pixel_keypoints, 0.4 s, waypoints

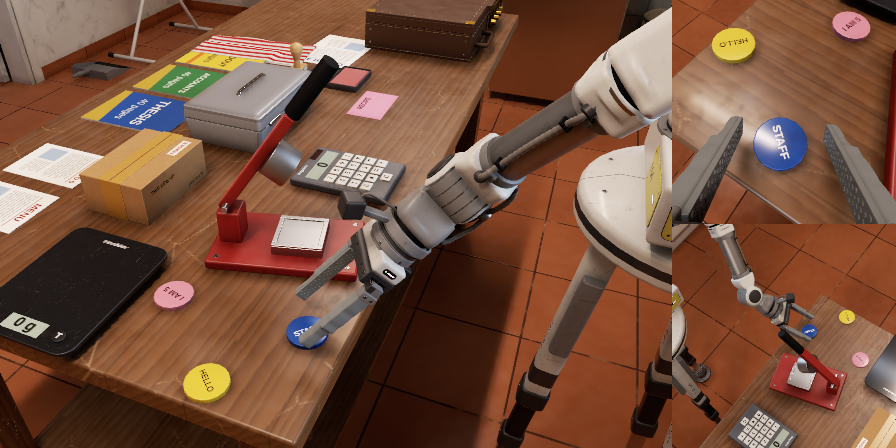R -35 110 743, -70 61 36, -10 -59 80, 72. Camera 564, 0 -81 -59

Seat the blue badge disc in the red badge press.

R539565514473689514468612513
